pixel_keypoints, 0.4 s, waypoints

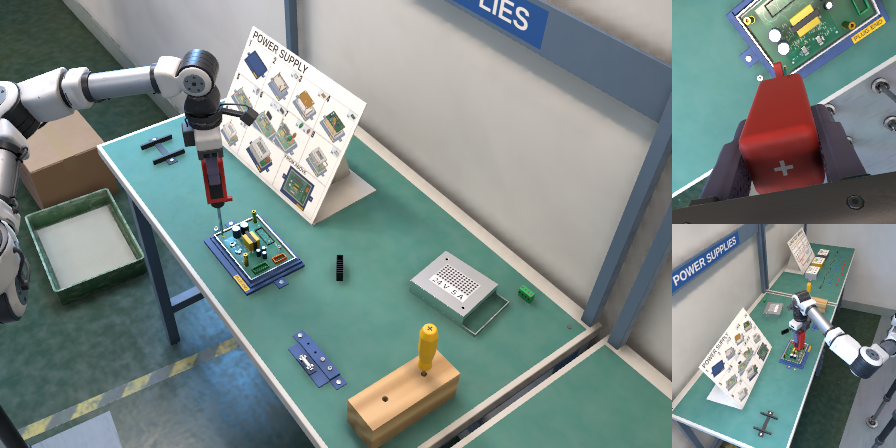R -244 -106 1381, -1 71 70, 22 68 -70, 42. Base. Camera 1094, 0 -72 -70

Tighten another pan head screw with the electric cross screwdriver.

R371350504376411501380436506
